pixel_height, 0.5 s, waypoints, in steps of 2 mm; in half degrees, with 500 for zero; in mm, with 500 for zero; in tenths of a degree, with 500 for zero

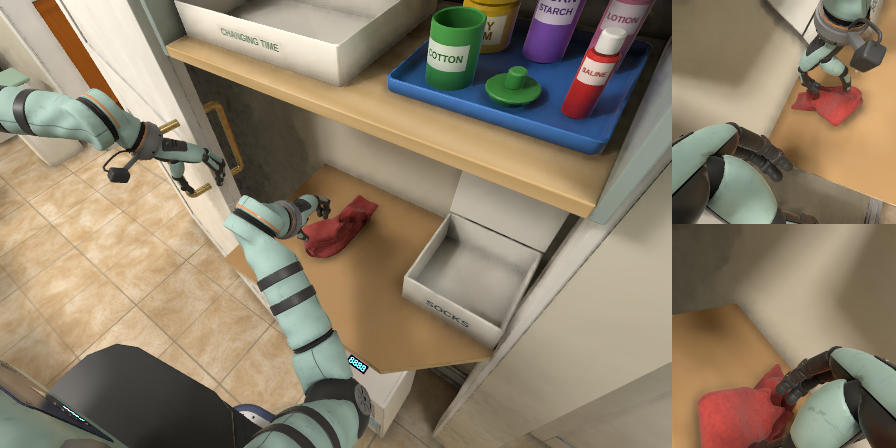R -95 570 452, 13 98 15, 54 -20 82, 46, tips 13 10 104, 17 69 106, 4 69 105. L -298 477 493, 0 100 0, -92 0 -39, 42, tips 12 -12 105, 17 -67 105, 3 -67 105. Base. Camera 1511, -7 78 62, 100 9 0

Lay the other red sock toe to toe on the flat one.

R309226470499537504500t500500500i500500500 L203184517500500500501t500500499m500500500 B500500500
